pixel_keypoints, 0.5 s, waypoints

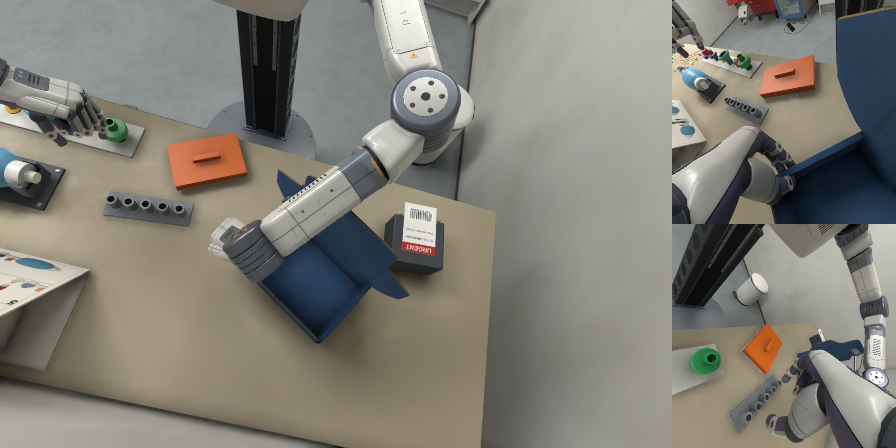R -449 -155 647, -8 59 81, 93 -24 27, 32, tips 15 14 124, 15 79 125, 6 44 75, -10 40 66, -22 39 59. L -177 51 752, 8 41 91, 78 54 -31, 5, tips 14 -35 125, 24 -54 126, 6 -56 125, -10 -41 57, -21 -41 52. Camera 1612, 18 -31 -93

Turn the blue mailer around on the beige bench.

R208275500228371499265364501t500499500i500500500m500500500r500500500l501500500 L379538472407561485398557479t504472488i497514495m499511495r499497498l500500500
